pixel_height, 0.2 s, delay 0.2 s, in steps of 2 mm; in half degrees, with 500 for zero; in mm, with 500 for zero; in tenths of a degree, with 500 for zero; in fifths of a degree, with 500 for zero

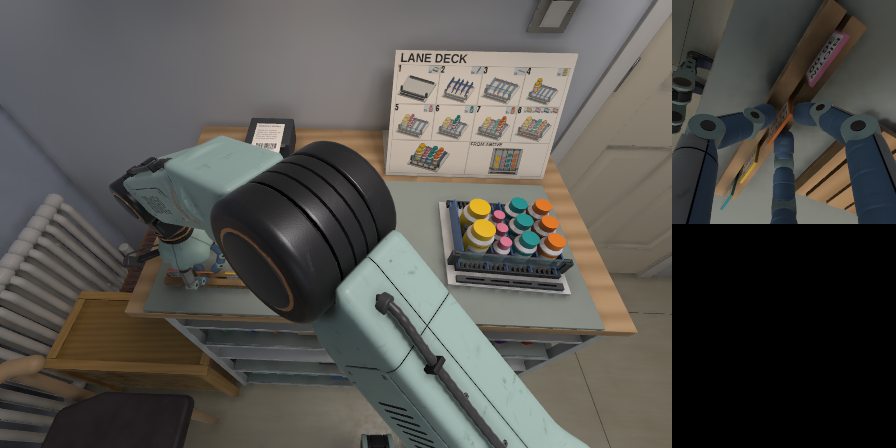R -269 610 320, 0 100 0, 3 0 100, 17, tips 0 -16 147, 15 8 147, -15 8 147. Base. Head 3 54. Camera 1512, 0 81 59, 100 0 0

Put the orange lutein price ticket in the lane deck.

R205271451500500500483t500508500i492495500m509495500
